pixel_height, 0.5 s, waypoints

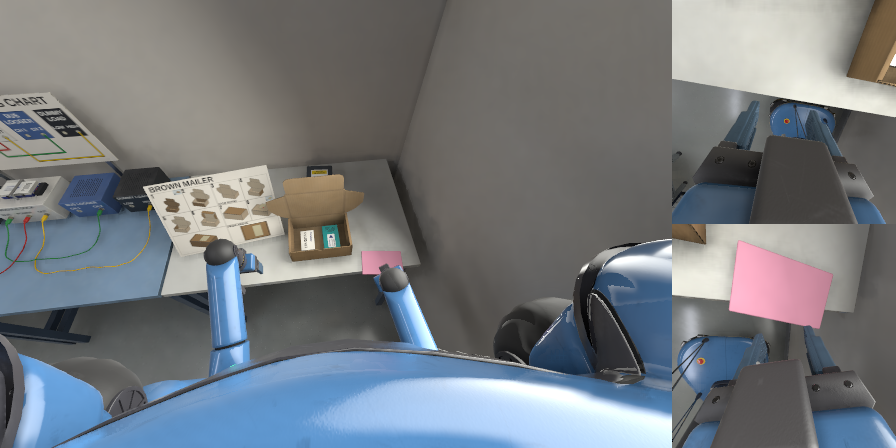R 185 841 297, 13 91 39, 89 -28 36, 55. L -295 779 295, -2 99 17, 99 0 12, 68. Base. Camera 901, 0 85 53, 100 0 0

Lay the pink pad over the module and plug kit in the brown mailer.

R386274059523443465500 L248270122 B500500500
